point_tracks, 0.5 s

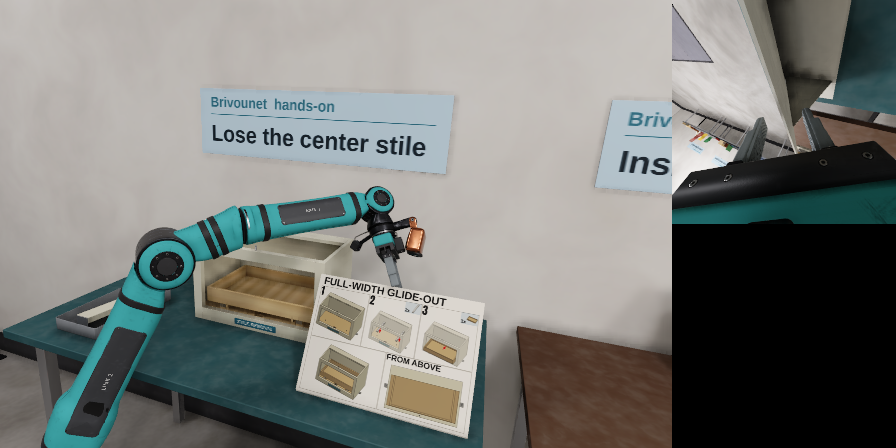R 154 152 1070, 20 91 -35, 27 29 92, 50. Base. Camera 687, 4 -97 -26
0: (383.6, 239.0, 1.112)
1: (393.2, 280.2, 1.038)
2: (396.9, 284.7, 1.102)
base: (0.000, 0.000, 0.000)

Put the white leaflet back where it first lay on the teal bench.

0: (351.0, 196.7, 1.082)
1: (364.4, 240.1, 1.031)
2: (364.2, 242.2, 1.100)
